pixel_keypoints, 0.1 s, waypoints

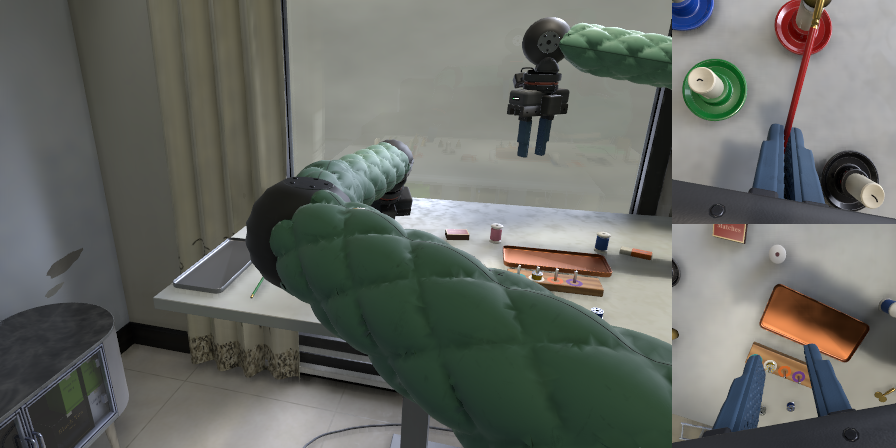R 403 -152 983, 1 93 36, 93 -14 33, 34. L 100 19 1098, -4 68 73, 99 -6 12, 3. Camera 457, -1 -93 -36

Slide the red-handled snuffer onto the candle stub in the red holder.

R702298500683389499703387500 L548459501545514501538515502
